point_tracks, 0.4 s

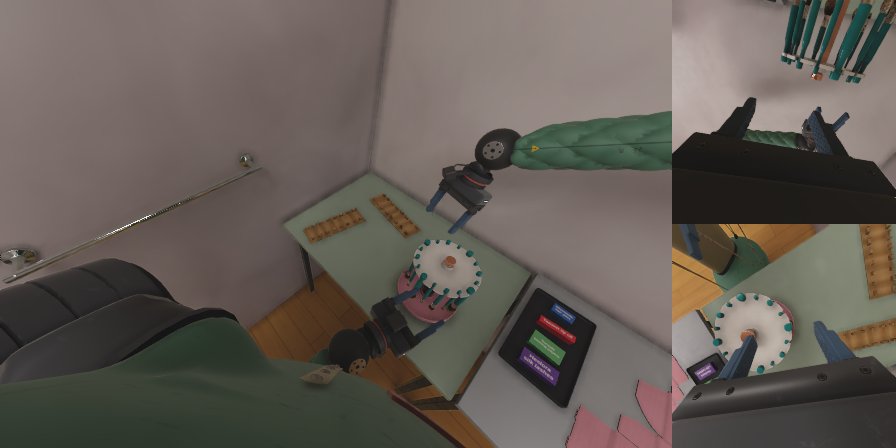R 296 -16 629, -31 72 63, -43 -69 58, 80. L 214 200 534, 90 -34 28, -44 -69 58, 75. Base. Camera 1565, 0 -64 -77
0: (469.8, 181.7, 0.553)
1: (453.7, 229.9, 0.600)
2: (428.6, 205.7, 0.658)
10: (382.5, 330.6, 0.500)
11: (411.9, 289.6, 0.561)
12: (438.8, 325.7, 0.506)
base: (0.000, 0.000, 0.000)

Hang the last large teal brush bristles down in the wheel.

0: (470.8, 180.1, 0.551)
1: (454.5, 228.6, 0.597)
2: (429.3, 204.4, 0.655)
10: (381.7, 330.2, 0.497)
11: (410.7, 288.1, 0.560)
12: (439.2, 326.4, 0.502)
